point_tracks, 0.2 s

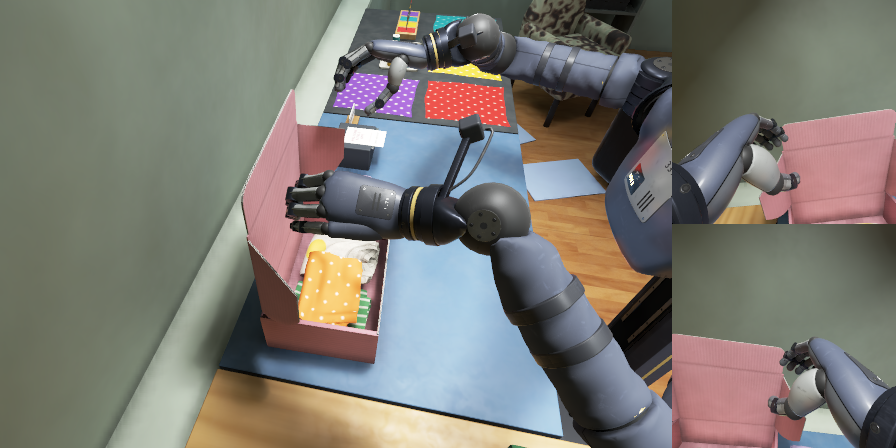R 35 -225 739, -59 75 30, -79 -60 -8, 50, tips 15 15 124, 21 79 125, 4 80 125, -13 80 121, -28 82 109. L -16 -28 559, -42 9 90, 88 27 38, 50, tips 15 -14 125, 21 -80 125, 4 -79 126, -12 -80 122, -28 -82 109. Base. Camera 1588, -1 -68 -73
0: (398.6, 35.3, 0.703)
1: (370.7, 107.7, 0.741)
2: (339.3, 82.8, 0.736)
3: (0.015, 0.015, 0.124)
4: (0.021, 0.079, 0.125)
5: (0.004, 0.080, 0.125)
6: (-0.013, 0.080, 0.121)
7: (-0.028, 0.082, 0.109)
10: (366.8, 185.9, 0.450)
11: (346.0, 209.0, 0.572)
12: (298.6, 193.9, 0.545)
13: (0.015, -0.014, 0.125)
14: (0.021, -0.080, 0.125)
15: (0.004, -0.079, 0.126)
16: (-0.012, -0.080, 0.122)
17: (-0.028, -0.082, 0.109)
base: (0.000, 0.000, 0.000)

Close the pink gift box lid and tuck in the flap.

0: (390.7, 21.5, 0.673)
1: (362.3, 96.9, 0.725)
2: (329.7, 71.5, 0.713)
3: (0.015, 0.015, 0.125)
6: (-0.013, 0.079, 0.121)
10: (355.6, 155.3, 0.443)
11: (334.6, 194.4, 0.562)
12: (287.2, 173.8, 0.536)
15: (0.004, -0.079, 0.125)
16: (-0.012, -0.079, 0.121)
